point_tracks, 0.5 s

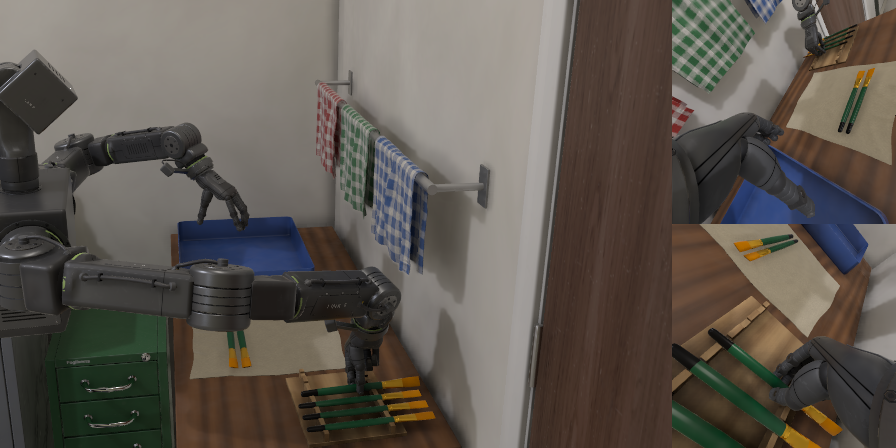R 40 290 1454, 5 100 3, -22 -2 97, 8, tips 12 27 105, 21 46 106, 6 48 106, -8 33 55, -18 33 50. L -257 -1 1804, -2 94 33, -94 -13 30, 81, tips 13 10 103, 18 -89 104, 3 -90 105, -11 -90 102, -24 -88 86. Base. Camera 781, 2 -94 -33
0: (353.8, 318.1, 1.450)
1: (359.1, 386.4, 1.441)
2: (355.3, 383.1, 1.468)
3: (0.012, 0.027, 0.105)
4: (0.021, 0.046, 0.106)
5: (0.006, 0.048, 0.106)
6: (-0.008, 0.033, 0.055)
7: (-0.018, 0.033, 0.050)
10: (217.8, 170.3, 1.765)
11: (199.0, 219.6, 1.820)
12: (239.7, 225.4, 1.789)
13: (0.013, 0.010, 0.103)
14: (0.018, -0.089, 0.104)
15: (0.003, -0.090, 0.105)
16: (-0.011, -0.090, 0.102)
17: (-0.024, -0.088, 0.086)
base: (0.000, 0.000, 0.000)

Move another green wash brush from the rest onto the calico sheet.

0: (353.8, 318.1, 1.450)
1: (358.6, 386.0, 1.444)
2: (355.8, 383.6, 1.464)
3: (0.014, 0.038, 0.102)
4: (0.020, 0.043, 0.104)
5: (0.005, 0.042, 0.103)
6: (-0.008, 0.034, 0.053)
7: (-0.018, 0.033, 0.047)
